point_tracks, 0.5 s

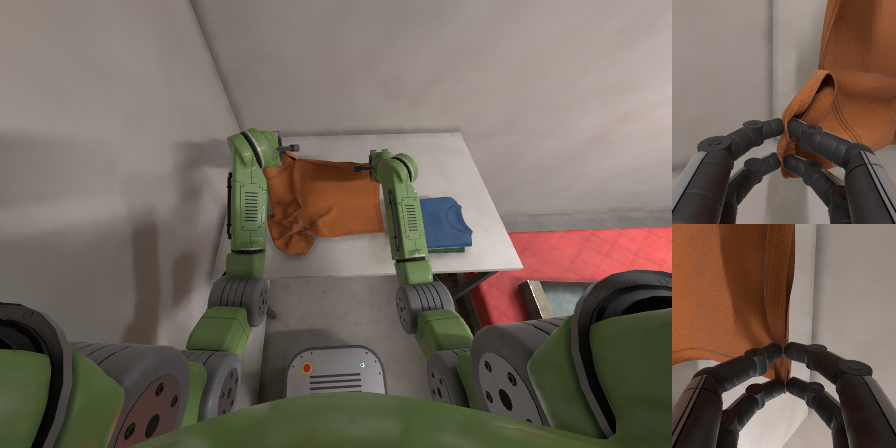R 137 -201 829, -4 -31 95, -4 -95 -32, 1, tips 18 -9 144, 18 8 144, -18 9 145, -18 -7 144. L -190 -230 750, -4 -31 95, 3 95 31, 0, tips 19 8 144, 18 -7 144, -18 -9 146, -18 7 144. Base. Head -3 58. Camera 776, 0 -53 -85
0: (383.6, 167.1, 0.715)
1: (375.4, 166.7, 0.832)
2: (375.5, 160.5, 0.826)
3: (0.018, -0.009, 0.144)
4: (0.018, 0.008, 0.144)
5: (-0.018, 0.009, 0.145)
6: (-0.018, -0.007, 0.144)
10: (263.6, 148.8, 0.636)
11: (273.2, 151.2, 0.753)
12: (272.5, 144.4, 0.747)
13: (0.019, 0.008, 0.144)
14: (0.018, -0.007, 0.144)
15: (-0.018, -0.009, 0.146)
16: (-0.018, 0.007, 0.144)
base: (0.000, 0.000, 0.000)
head: (-0.051, 1.011)

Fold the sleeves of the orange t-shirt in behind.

0: (386.0, 177.6, 0.695)
1: (377.2, 175.6, 0.812)
2: (377.3, 169.5, 0.805)
3: (0.018, 0.010, 0.134)
4: (0.018, -0.018, 0.129)
5: (-0.018, -0.019, 0.128)
6: (-0.018, 0.019, 0.128)
10: (261.7, 159.3, 0.615)
11: (271.9, 160.2, 0.732)
12: (271.2, 153.2, 0.726)
13: (0.019, -0.011, 0.134)
14: (0.018, 0.020, 0.128)
15: (-0.018, 0.020, 0.127)
16: (-0.018, -0.020, 0.128)
base: (0.037, 0.000, 0.002)
